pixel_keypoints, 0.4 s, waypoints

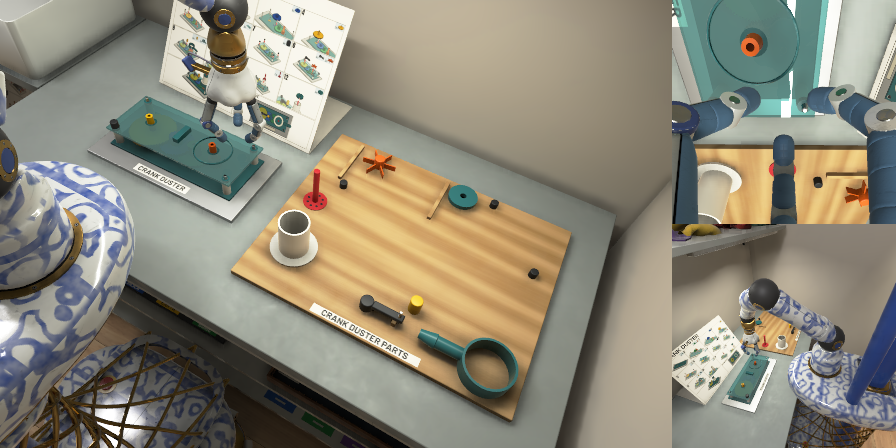R -191 -179 973, -8 60 79, 85 -38 37, 41, tips 0 -28 147, 24 14 147, -25 14 147. Base. Camera 785, 7 -61 -79

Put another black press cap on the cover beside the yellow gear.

R477308493458387499492381489t500500499i501500500m501499500 B500500500
